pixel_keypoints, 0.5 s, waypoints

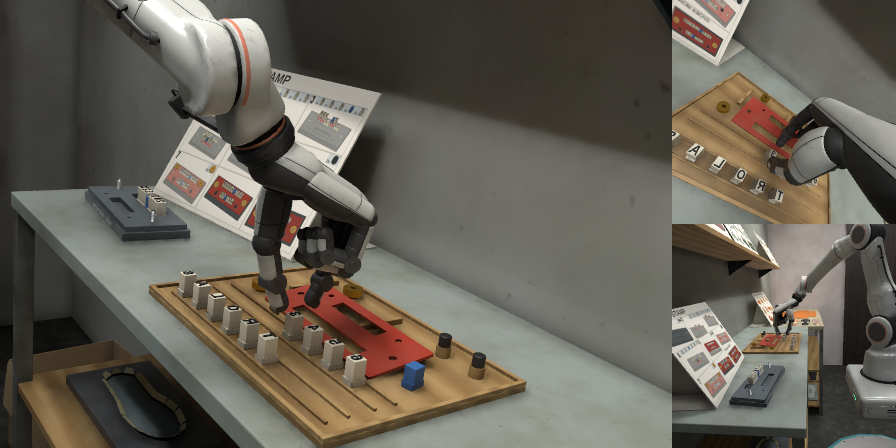R -40 83 881, -11 96 27, 81 -7 59, 9, tips 29 44 177, 29 90 178, 7 58 91, -14 54 83, -30 53 77. Base. Camera 388, 12 -95 -27

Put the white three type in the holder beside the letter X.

R473485507452636506472631506t500500501i500501500m500500500r500500500l501500501 B500500500
